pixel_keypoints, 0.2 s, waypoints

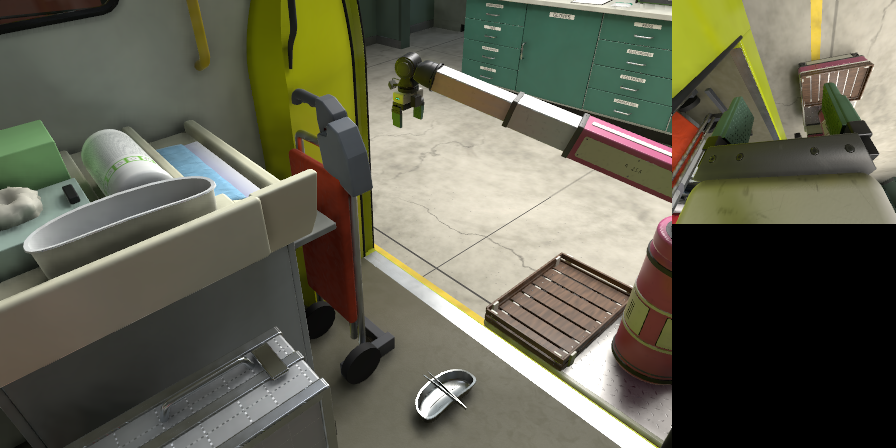R 249 -363 1645, 8 81 58, 80 -40 45, 86. Camera 1118, -8 -82 -57

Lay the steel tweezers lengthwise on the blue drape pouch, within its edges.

R577309481565367483585354481
